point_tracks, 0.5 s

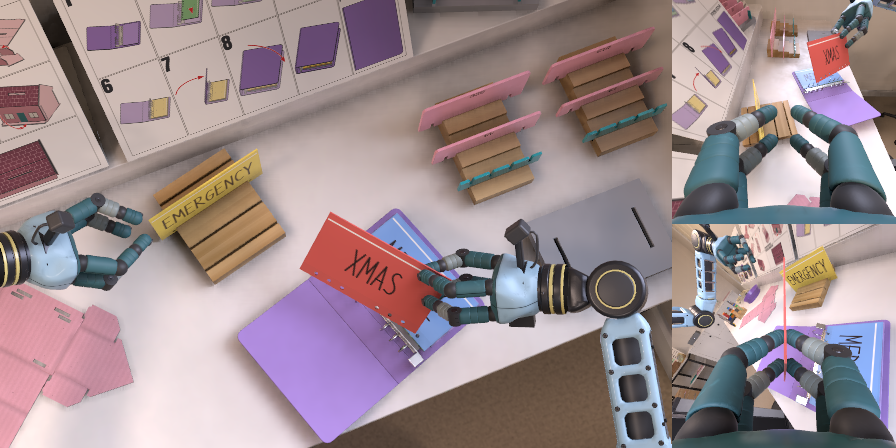R 118 77 1186, -94 0 34, 29 -51 81, 0, tips 19 -4 130, 19 7 130, -19 7 130, -19 -5 130. L -243 15 1135, 77 -15 62, 38 89 -25, 13, tips 19 14 131, 19 -15 131, -19 -15 131, -19 15 131. Base. Camera 1310, 1 -26 -96
0: (528.9, 287.5, 1.145)
1: (428.9, 290.0, 1.178)
2: (432.4, 281.0, 1.194)
3: (0.019, -0.004, 0.130)
4: (0.019, 0.007, 0.130)
5: (-0.019, 0.007, 0.130)
6: (-0.019, -0.005, 0.130)
10: (31.1, 253.5, 1.060)
11: (133.7, 248.6, 1.131)
12: (124.5, 223.7, 1.139)
13: (0.019, 0.014, 0.131)
14: (0.019, -0.015, 0.131)
15: (-0.019, -0.015, 0.131)
16: (-0.019, 0.015, 0.131)
base: (0.000, 0.000, 0.000)

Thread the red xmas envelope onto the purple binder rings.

0: (549.2, 315.0, 1.205)
1: (453.9, 299.0, 1.231)
2: (456.9, 295.9, 1.250)
3: (0.019, 0.019, 0.115)
4: (0.019, -0.028, 0.106)
5: (-0.019, -0.026, 0.106)
6: (-0.019, 0.024, 0.109)
10: (44.1, 253.1, 1.120)
11: (136.1, 235.3, 1.198)
12: (123.1, 214.1, 1.205)
16: (-0.019, 0.014, 0.131)
